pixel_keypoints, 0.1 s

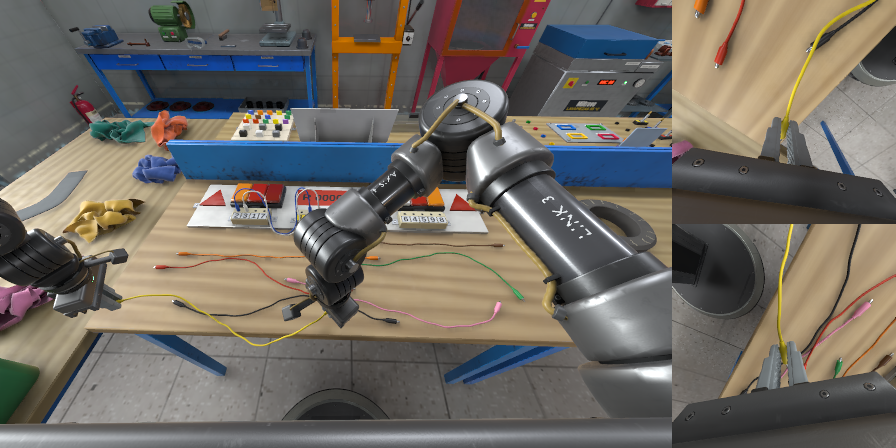R -16 200 564, -6 56 82, -67 -63 38, 10. L -524 184 569, -6 62 78, 38 74 -56, 10. Base. Head 0 49. Camera 620, 0 -66 -75

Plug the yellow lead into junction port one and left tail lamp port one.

R502579490491606501487594492 L241564479292595507291585494 B500500500
